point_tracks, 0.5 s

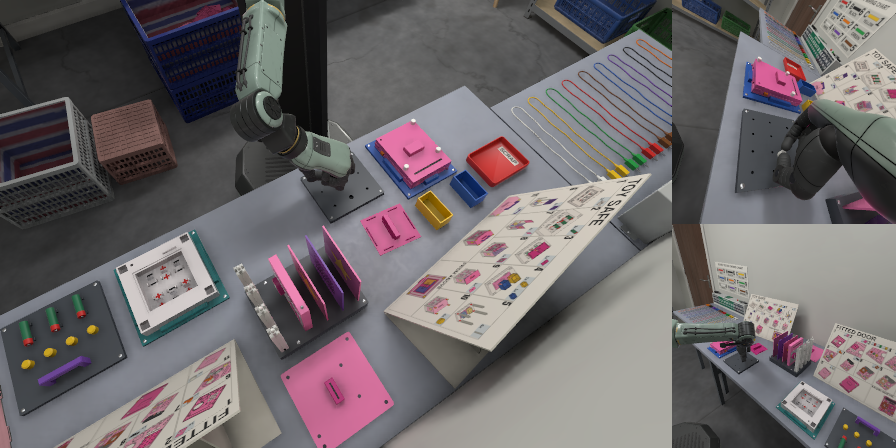R -16 -100 859, -2 45 89, 100 -3 3, 0, tips 22 42 128, 25 67 131, 8 52 80, -13 50 71. Base. Camera 770, 1 -45 -89
0: (327.7, 145.7, 0.751)
1: (323.4, 179.2, 0.858)
2: (332.2, 179.0, 0.859)
3: (0.022, 0.042, 0.128)
4: (0.025, 0.067, 0.131)
5: (0.008, 0.052, 0.080)
6: (-0.013, 0.050, 0.071)
base: (0.000, 0.000, 0.000)

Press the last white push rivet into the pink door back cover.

0: (365.2, 110.5, 0.762)
1: (356.3, 147.9, 0.869)
2: (365.0, 147.6, 0.869)
3: (0.023, 0.048, 0.126)
4: (0.026, 0.061, 0.128)
5: (0.008, 0.054, 0.077)
6: (-0.013, 0.051, 0.068)
